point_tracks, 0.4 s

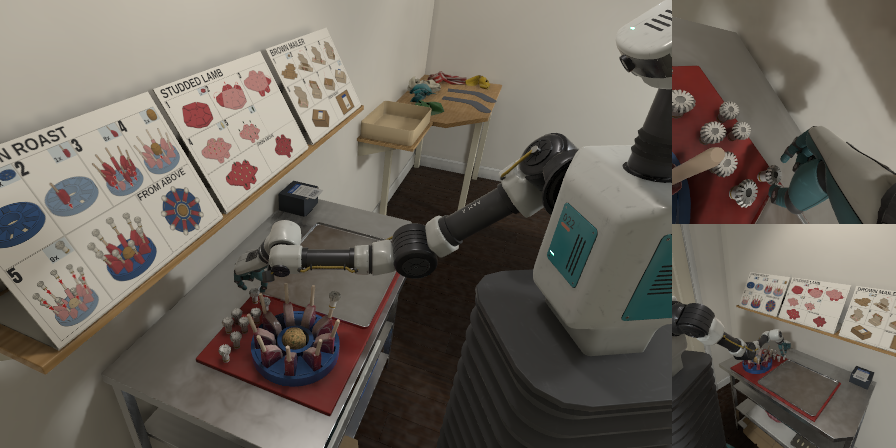R -227 173 1219, 1 71 70, -99 -10 11, 21, tips 15 22 125, 15 72 126, 6 43 74, -10 40 66, -22 39 59. Base. Camera 884, 3 -84 -54
0: (245.4, 257.6, 1.135)
1: (259.2, 287.2, 1.217)
2: (244.9, 285.5, 1.221)
3: (0.015, 0.022, 0.125)
4: (0.015, 0.072, 0.126)
5: (0.006, 0.043, 0.074)
6: (-0.010, 0.040, 0.066)
7: (-0.022, 0.039, 0.059)
base: (0.000, 0.000, 0.000)

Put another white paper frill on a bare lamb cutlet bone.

0: (246.4, 261.5, 1.143)
1: (256.4, 290.2, 1.226)
2: (249.4, 289.4, 1.228)
3: (0.015, 0.030, 0.125)
4: (0.015, 0.061, 0.126)
5: (0.006, 0.043, 0.073)
6: (-0.010, 0.040, 0.065)
7: (-0.021, 0.039, 0.059)
